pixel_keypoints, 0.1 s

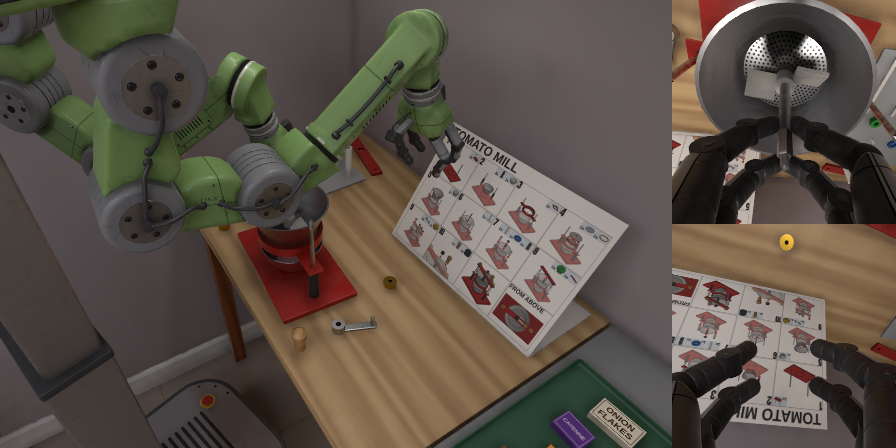R 171 -122 894, 22 57 79, -72 -45 52, 43, tips 19 -29 146, 18 30 146, -18 30 146, -18 -30 146. L -87 -81 967, 26 58 77, -62 -52 59, 6, tips 19 11 146, 18 -11 146, -18 -6 146, -18 4 146. Base. Camera 794, 0 -76 -65

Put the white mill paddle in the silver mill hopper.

R586328500t500499500i500500500m500500500r500499500 L434377502453437500458444504t500481490i500528484m500525485r500473483 B500500500
